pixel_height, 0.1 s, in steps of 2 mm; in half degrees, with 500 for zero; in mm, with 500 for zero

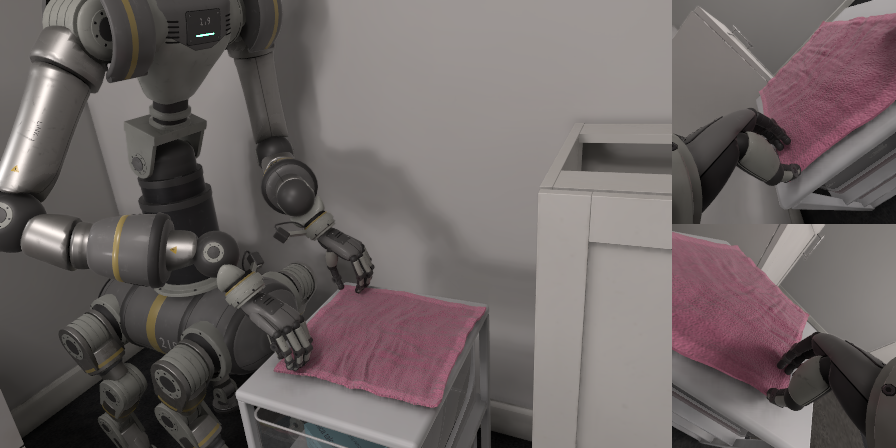R -131 511 731, 4 100 -3, 87 -5 -49, 28, tips 13 19 104, 17 59 106, 3 60 105, -11 60 102, -23 61 92. L -32 511 942, 4 100 -2, -87 5 49, 28, tips 12 -19 105, 18 -60 105, 3 -60 105, -10 -60 102, -23 -62 92. Camera 1152, -4 37 93, 99 12 0

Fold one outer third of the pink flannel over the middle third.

R291358316500500500499t500500500i500500500m500500500r500500500l500500500 L349288316500500500501t500500500i500500500m500500500r500500500l500500500
